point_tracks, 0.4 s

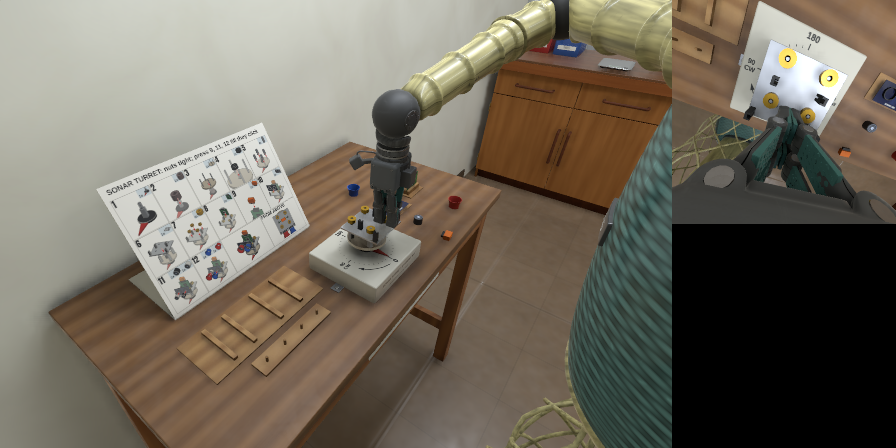R 110 -15 849, 0 81 59, 53 -50 69, 0. Base. Camera 648, 0 -81 -59
0: (389.9, 167.1, 0.778)
1: (383.3, 218.5, 0.842)
2: (387.3, 214.0, 0.855)
base: (0.000, 0.000, 0.000)

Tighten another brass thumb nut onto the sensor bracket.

0: (375.8, 161.5, 0.766)
1: (381.4, 213.5, 0.829)
2: (380.3, 208.1, 0.845)
base: (0.000, 0.000, 0.001)
